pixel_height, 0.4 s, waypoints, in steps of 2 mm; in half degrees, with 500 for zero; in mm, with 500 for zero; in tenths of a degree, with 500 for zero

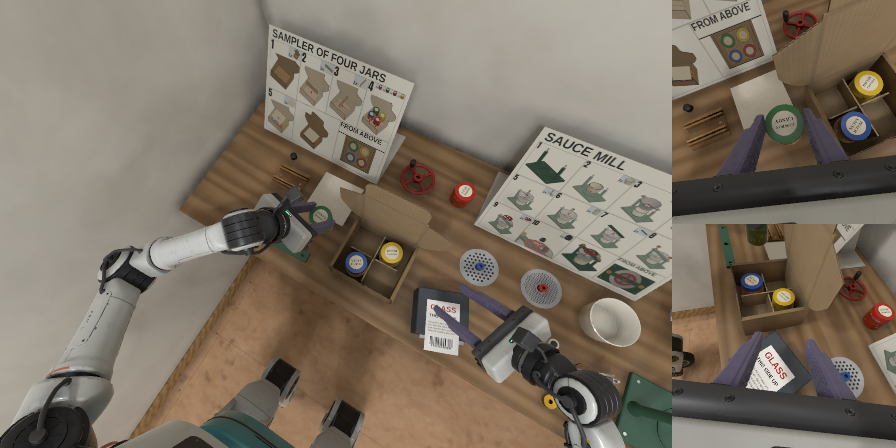R 206 689 60, -43 70 56, 79 0 61, 63. L -83 696 265, 40 82 40, 70 1 -72, 55. Base. Camera 1624, -6 94 33, 100 6 0

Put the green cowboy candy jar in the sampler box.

R452300467 L369229464500552499491 B500500500
